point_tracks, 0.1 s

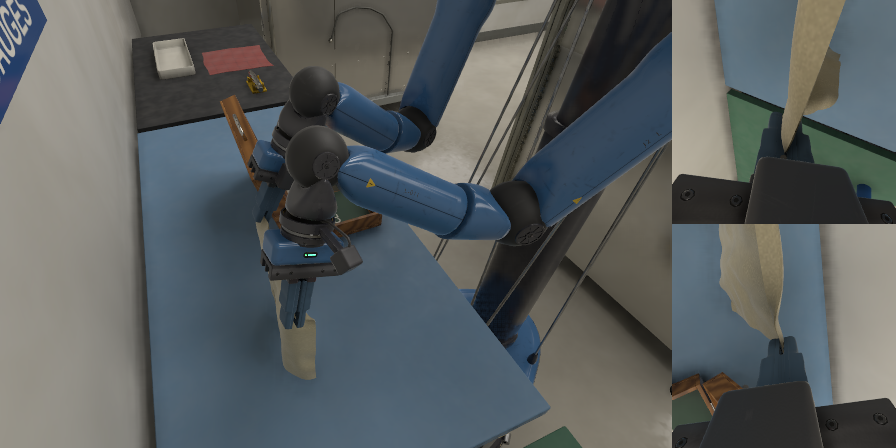R -129 -19 668, -43 79 44, -81 -12 -57, 2. L -61 127 534, -17 92 35, 89 -1 46, 6. Base. Camera 691, -1 -72 -69
0: (287.1, 152.4, 0.615)
1: (266.9, 213.0, 0.675)
2: (255.1, 211.2, 0.662)
10: (303.8, 236.2, 0.492)
11: (300.1, 313.6, 0.540)
12: (282.5, 315.7, 0.528)
base: (0.000, 0.000, 0.000)

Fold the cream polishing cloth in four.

0: (284.6, 152.3, 0.616)
1: (263.7, 213.4, 0.672)
2: (253.1, 211.7, 0.661)
10: (290.9, 233.0, 0.497)
11: (297.1, 314.9, 0.533)
12: (280.8, 317.8, 0.523)
